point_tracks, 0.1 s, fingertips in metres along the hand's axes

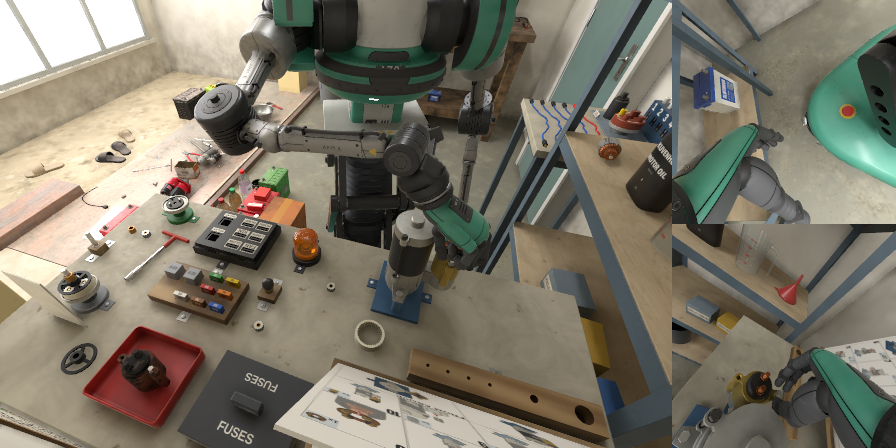R 201 57 539, 2 71 71, 90 29 -32, 14, tips 15 32 124, 24 62 126, 6 62 125, -10 40 66, -22 39 59. L 416 137 1242, -3 30 95, -4 -95 30, 96, tips 15 12 123, 21 -106 124, 4 -106 125, -13 -107 122, -28 -104 102. Base. Camera 1447, 1 -72 -70
0: (471.5, 203.7, 0.454)
1: (441.2, 252.8, 0.544)
2: (461.4, 259.2, 0.534)
3 thumb: (0.015, 0.032, 0.124)
4 index: (0.024, 0.062, 0.126)
5 middle: (0.006, 0.062, 0.125)
6 ring: (-0.010, 0.040, 0.066)
7 little: (-0.022, 0.039, 0.059)
10: (451.0, 251.1, 1.128)
11: (437.5, 243.3, 1.259)
12: (441.5, 272.1, 1.225)
13 thumb: (0.015, 0.012, 0.123)
14 index: (0.021, -0.106, 0.124)
15 middle: (0.004, -0.106, 0.125)
16 ring: (-0.013, -0.107, 0.122)
17 little: (-0.028, -0.104, 0.102)
base: (0.000, 0.000, 0.000)

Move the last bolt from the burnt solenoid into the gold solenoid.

0: (472.8, 200.7, 0.450)
1: (442.0, 250.6, 0.540)
2: (462.5, 257.1, 0.530)
4 index: (0.024, 0.061, 0.126)
5 middle: (0.006, 0.061, 0.125)
7 little: (-0.021, 0.039, 0.059)
10: (450.9, 251.1, 1.128)
11: (437.5, 243.3, 1.259)
12: (441.5, 272.0, 1.225)
